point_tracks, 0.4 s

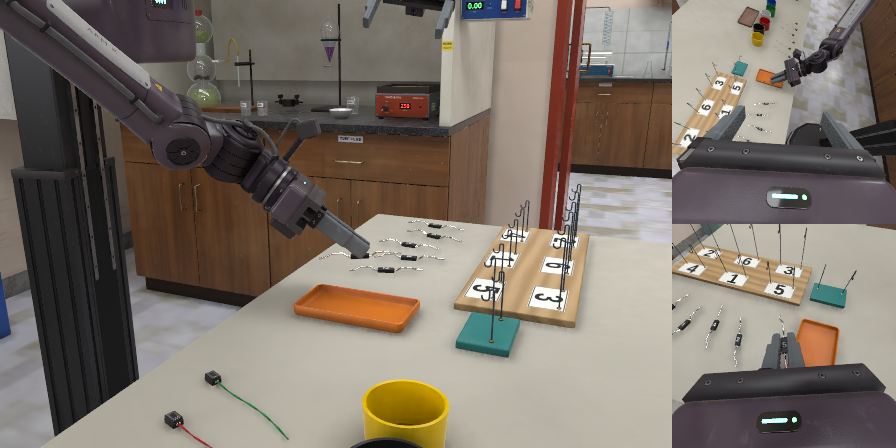R 30 29 795, 80 60 8, -5 20 -98, 9. L 110 -327 983, -31 81 -49, -95 -22 23, 110. Camera 319, -1 -96 -28
0: (284.5, 190.7, 0.785)
1: (357.8, 242.5, 0.809)
2: (357.4, 247.7, 0.780)
10: (419.7, -21.6, 1.042)
11: (364.0, 17.4, 0.997)
12: (441.3, 29.1, 0.968)

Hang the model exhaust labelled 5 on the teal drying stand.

0: (290.2, 190.2, 0.736)
1: (366.1, 238.7, 0.778)
2: (372.0, 241.3, 0.753)
10: (419.8, -21.4, 1.042)
11: (364.1, 17.5, 0.997)
12: (441.4, 29.2, 0.968)
